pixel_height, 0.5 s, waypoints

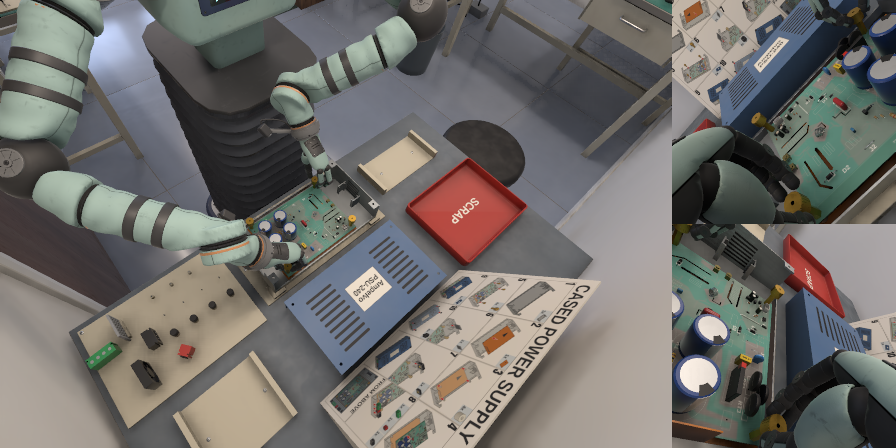R -47 685 268, -1 100 0, 98 1 22, 9, tips 11 29 104, 18 50 105, 4 50 105. L 5 683 491, -1 100 0, -67 0 74, 20, tips 13 -23 105, 18 -56 105, 3 -56 105. Base. Camera 731, 7 88 48, 100 -8 0

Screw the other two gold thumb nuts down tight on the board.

R287264048500597498491t505512496i500492497m500494497 L314178047500495500499t500500500i500501500m500499500 B500500500
